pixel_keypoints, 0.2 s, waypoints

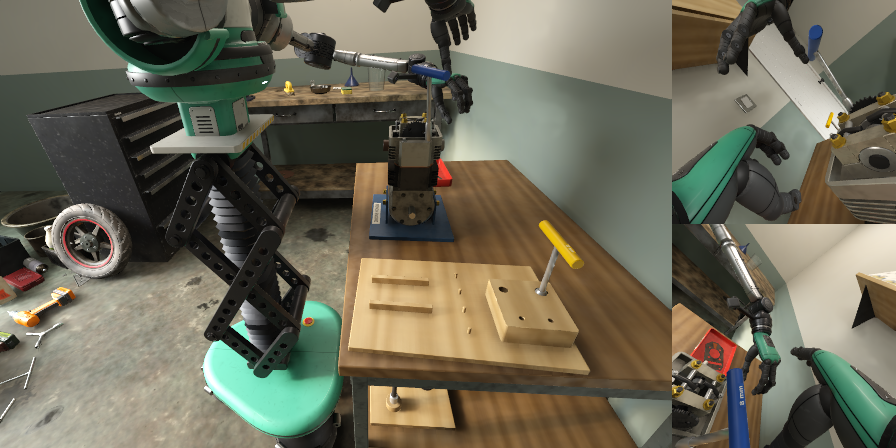R 250 -357 692, 40 68 61, 28 -73 63, 96, tips 16 -29 115, 24 129 111, 4 135 117, -15 130 110, -34 116 93. L 315 -292 841, 30 95 -5, -28 14 95, 42, tips 15 -18 124, 21 -75 125, 4 -76 125, -9 -41 57, -21 -41 52. Base. Camera 1242, -6 -86 -51

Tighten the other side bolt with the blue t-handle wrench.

R589158493599266492603235494t506496497i500500500m500500500l500499501 L603272501609344505626326497t500501500i500499501r500500500l500501501 B500500500
